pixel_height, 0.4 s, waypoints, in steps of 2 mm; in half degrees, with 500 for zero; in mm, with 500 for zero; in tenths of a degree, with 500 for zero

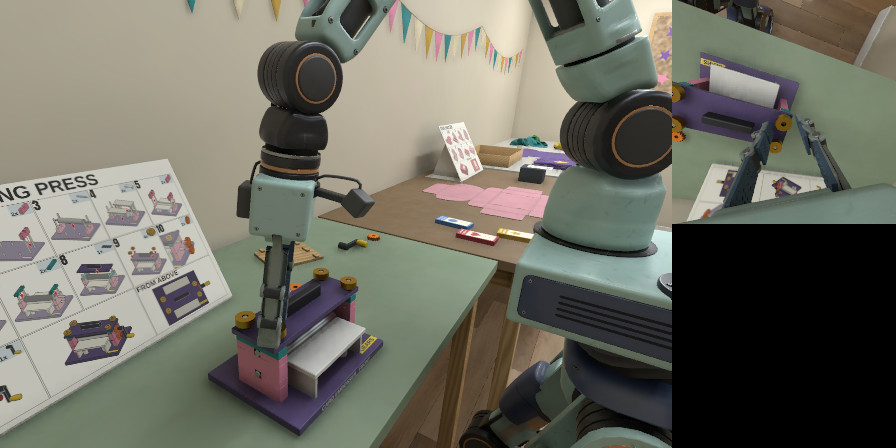R -69 267 415, -12 99 0, -3 0 -100, 42. Base. Camera 1203, 1 33 95, 100 -3 0

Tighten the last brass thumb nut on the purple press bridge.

R274319466498519487500 B500500500
